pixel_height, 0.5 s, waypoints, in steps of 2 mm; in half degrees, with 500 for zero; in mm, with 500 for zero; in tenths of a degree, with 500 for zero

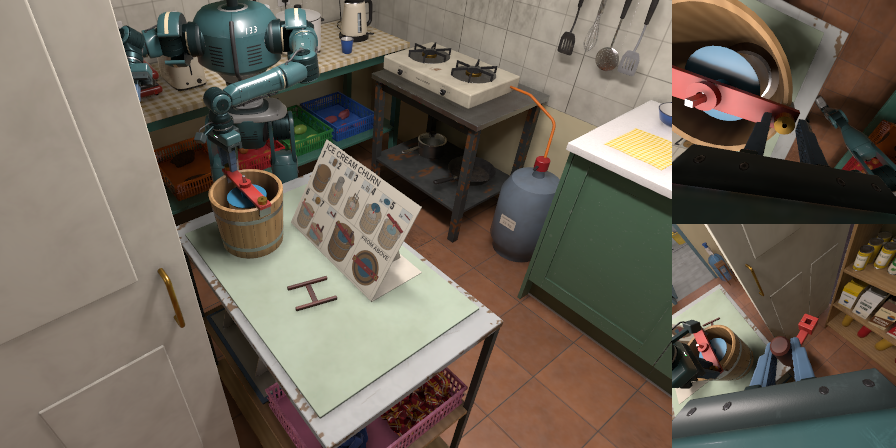R -585 605 1239, 7 64 -77, -100 0 -9, 21. L -328 782 1212, 0 100 1, -69 0 72, 35. Base. Camera 1835, 0 64 77, 100 0 0

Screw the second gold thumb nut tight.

R129106615500500500480 L228164526500374500500 B500500500
